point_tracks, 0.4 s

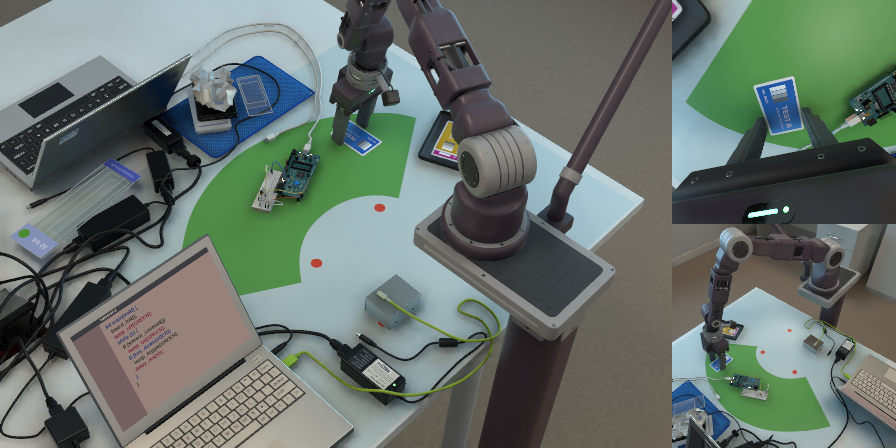R 27 -178 2094, -15 56 81, -70 52 -49, 55. Camera 1458, 3 -66 -75
0: (360.5, 85.3, 1.996)
1: (363.3, 118.2, 2.112)
2: (335.6, 137.5, 2.075)

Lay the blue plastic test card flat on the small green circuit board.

0: (360.9, 82.8, 1.991)
1: (363.2, 116.2, 2.106)
2: (336.3, 134.9, 2.071)
